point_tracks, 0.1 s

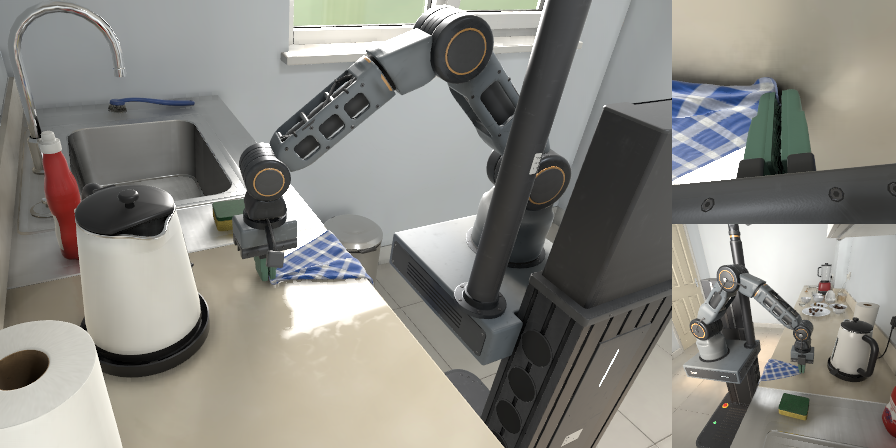R -122 78 865, -7 84 54, -90 18 -40, 3. Camera 557, 7 -84 -54
0: (263.9, 208.6, 0.800)
1: (270.8, 266.2, 0.870)
2: (258.2, 269.1, 0.861)

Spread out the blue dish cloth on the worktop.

0: (246.4, 212.1, 0.788)
1: (255.4, 270.1, 0.858)
2: (240.8, 273.4, 0.847)
